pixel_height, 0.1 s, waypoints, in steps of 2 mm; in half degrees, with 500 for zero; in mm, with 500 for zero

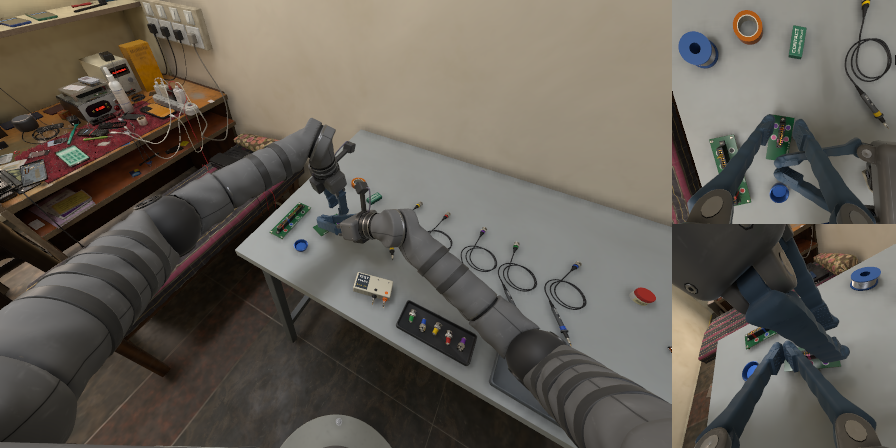R -36 595 530, -69 50 52, 69 23 69, 0. L 6 584 578, 20 97 16, 62 0 -79, 30. Camera 1424, 0 75 66, 100 0 0

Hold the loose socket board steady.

R322220415500500500500 L337206420500500500500
